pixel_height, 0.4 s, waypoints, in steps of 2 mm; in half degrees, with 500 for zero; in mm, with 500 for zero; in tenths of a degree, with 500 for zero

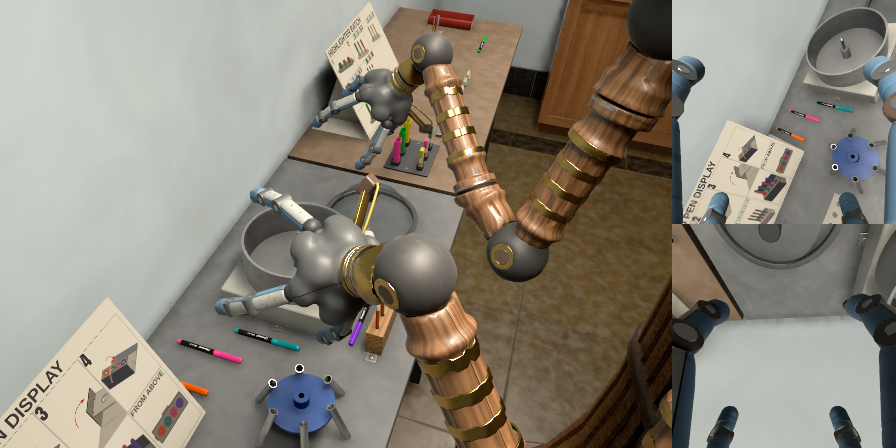R 59 745 1217, -49 80 34, -86 -37 -36, 159, tips 0 -86 186, 93 0 184, 0 93 184, -93 0 184. L -48 600 607, -47 61 64, 78 -5 63, 195, tips 0 110 179, 110 0 179, 0 -110 179, -110 0 179. Base. Camera 1829, 1 65 76, 100 -2 0

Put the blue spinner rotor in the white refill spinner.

R355125542500500500449t500528501i473500502m500473502r527500502 L292266614500500500500 B500500500
